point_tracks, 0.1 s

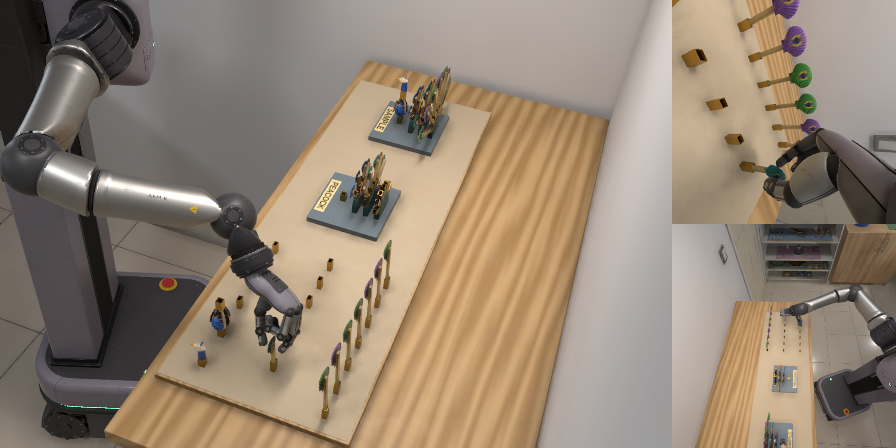R -94 179 1204, -21 94 27, 92 29 -26, 9, tips 12 24 104, 13 55 105, 5 37 62, -9 33 55. Base. Camera 1015, 6 -74 -67
0: (287.9, 268.1, 1.171)
1: (263.7, 338.4, 1.207)
2: (281.1, 344.7, 1.200)
3: (0.012, 0.024, 0.104)
4: (0.013, 0.055, 0.105)
5: (0.005, 0.037, 0.062)
6: (-0.009, 0.033, 0.055)
base: (0.000, 0.000, 0.000)

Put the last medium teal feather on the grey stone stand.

0: (288.1, 268.1, 1.170)
1: (264.1, 338.5, 1.207)
2: (281.0, 344.6, 1.200)
3: (0.012, 0.025, 0.104)
4: (0.012, 0.053, 0.105)
